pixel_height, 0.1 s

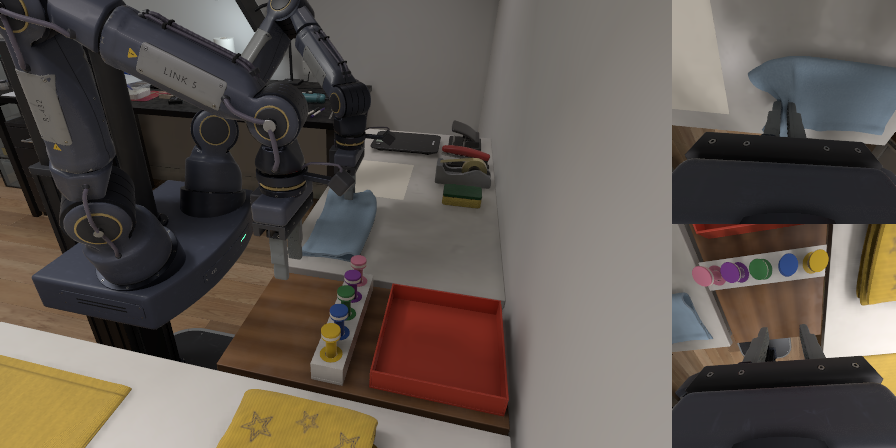R -74 384 545, 0 100 -1, -29 -1 -96, 44. L 30 472 948, 1 100 3, -25 3 -97, 9. Base. Camera 529, 0 51 86, 100 1 0

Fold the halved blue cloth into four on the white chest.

R288260145 L346187085508500498497 B500500500
